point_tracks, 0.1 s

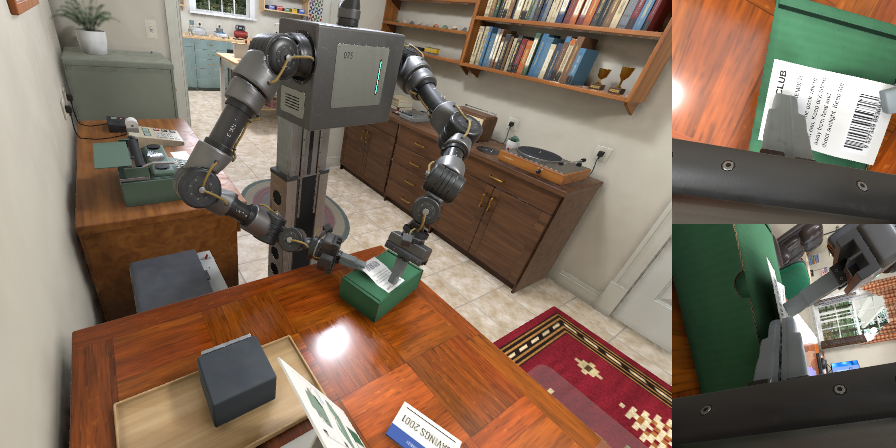R 71 117 948, 93 35 -10, 22 -78 -59, 0. L 158 150 919, -36 90 26, -72 -44 54, 0. Base. Camera 668, 13 -85 -52
0: (320.6, 249.5, 0.960)
1: (359.1, 267.1, 0.953)
2: (361.0, 262.1, 0.942)
10: (410.9, 239.1, 0.888)
11: (389.8, 276.1, 0.924)
12: (395.7, 279.9, 0.913)
base: (0.000, 0.000, 0.000)

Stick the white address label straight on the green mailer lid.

0: (320.5, 249.6, 0.960)
1: (359.0, 267.1, 0.954)
2: (360.9, 262.1, 0.942)
10: (410.7, 241.1, 0.890)
11: (389.7, 277.9, 0.927)
12: (395.6, 281.8, 0.916)
